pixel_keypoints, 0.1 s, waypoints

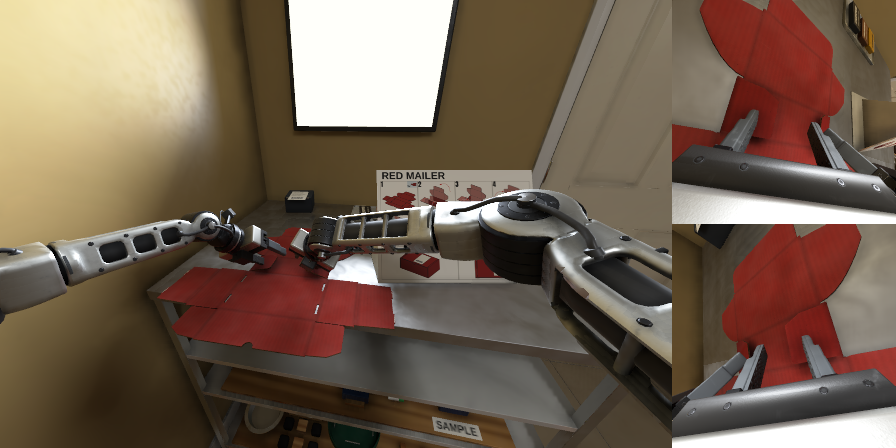R -76 97 610, -28 35 89, 87 50 7, 50. L -181 90 625, 48 40 78, 87 -37 -33, 69. Base. Camera 1255, 0 -90 -43

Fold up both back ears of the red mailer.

R478497444461516458485532452 L395489444445512458415528457 B500500500
